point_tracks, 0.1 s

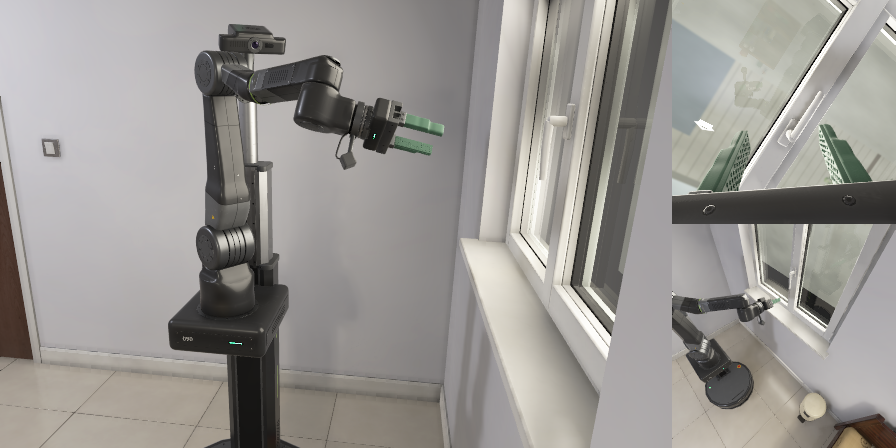R 180 -159 948, 97 25 3, -13 37 92, 60. Camera 1543, 2 -96 -28
0: (368.7, 122.6, 0.944)
1: (436.8, 127.1, 0.911)
2: (424.0, 149.3, 0.985)

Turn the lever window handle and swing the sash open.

0: (379.1, 124.5, 0.957)
1: (446.6, 126.8, 0.919)
2: (435.8, 144.0, 0.997)
